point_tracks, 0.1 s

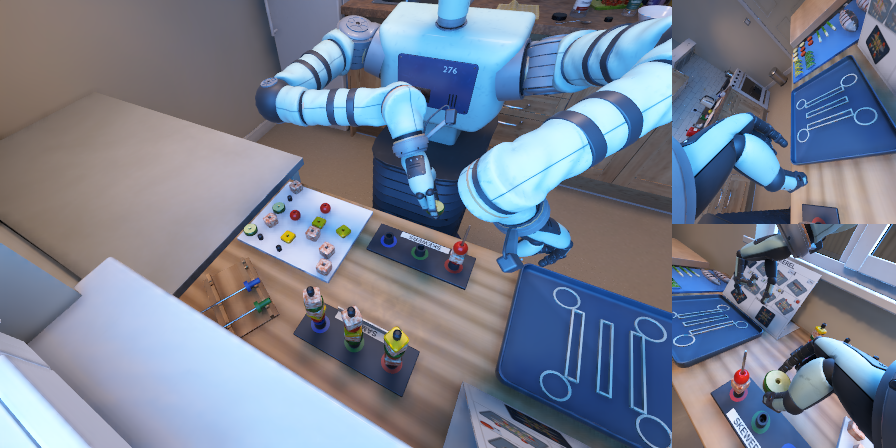R 196 -34 611, 48 62 62, -20 77 -61, 19, tips 13 17 104, 13 59 105, 6 38 53. L 300 61 484, 7 60 80, -100 8 3, 27, tips 13 -12 105, 12 -66 106, 6 -37 62. Base. Camera 634, -8 -63 -77
0: (414.5, 160.7, 0.537)
1: (434.0, 198.6, 0.623)
2: (433.8, 213.1, 0.599)
3: (0.013, 0.017, 0.104)
4: (0.013, 0.059, 0.105)
5: (0.006, 0.038, 0.053)
10: (566.0, 214.4, 0.388)
11: (510.9, 263.1, 0.485)
12: (541.3, 260.8, 0.483)
13: (0.013, -0.012, 0.105)
14: (0.012, -0.066, 0.106)
15: (0.006, -0.037, 0.062)
base: (0.000, 0.000, 0.000)

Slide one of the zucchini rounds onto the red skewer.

0: (439.1, 166.3, 0.514)
1: (456.4, 207.9, 0.595)
2: (456.9, 217.1, 0.580)
3: (0.014, 0.025, 0.102)
4: (0.014, 0.050, 0.103)
5: (0.006, 0.037, 0.053)
15: (0.006, -0.037, 0.061)
